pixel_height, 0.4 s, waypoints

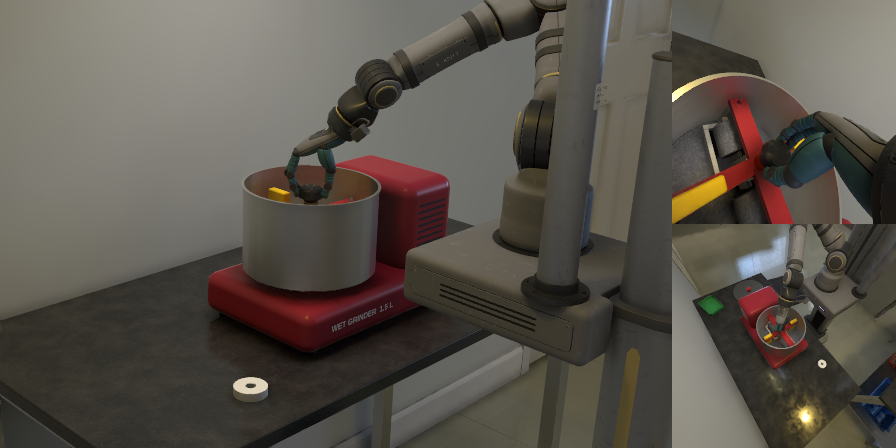R -24 499 1601, 1 100 1, -97 0 25, 32, tips 13 16 105, 20 61 105, 5 60 105. Base. Camera 731, 1 33 94, 100 -4 0

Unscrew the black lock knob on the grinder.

R310190232498537500503t500499500i500503500m500502500 B500500500
